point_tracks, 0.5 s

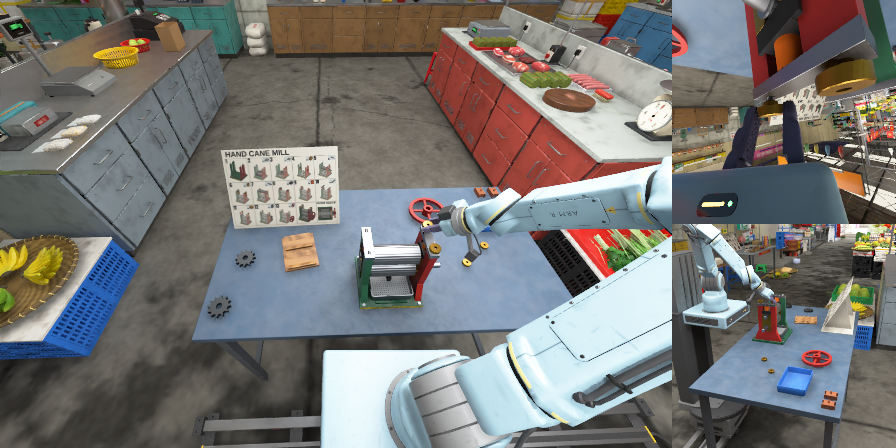R 252 12 686, -51 18 84, -62 60 -51, 27. Base. Head 0 49. Camera 779, 0 -65 -76
0: (470.2, 218.7, 0.585)
1: (431.4, 222.1, 0.698)
2: (423.8, 232.6, 0.674)
base: (0.000, 0.000, 0.000)
head: (-0.002, 0.860)

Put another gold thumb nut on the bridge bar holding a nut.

0: (450.8, 225.8, 0.572)
1: (430.9, 224.9, 0.694)
2: (417.8, 227.5, 0.688)
